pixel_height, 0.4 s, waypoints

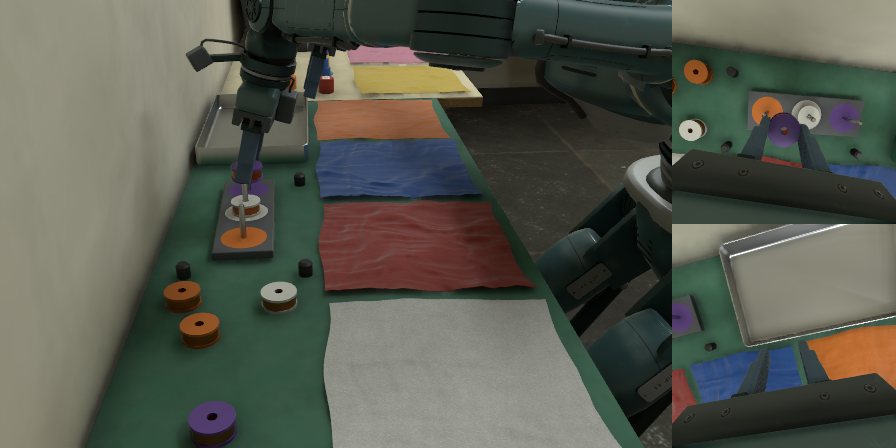R -50 336 1217, -25 97 -1, -5 0 100, 40. L -123 345 864, -25 97 1, 7 1 100, 39. Base. Camera 449, -1 45 89, 100 1 0

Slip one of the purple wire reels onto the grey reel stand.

R309086113 L243141093501507499492 B500500500
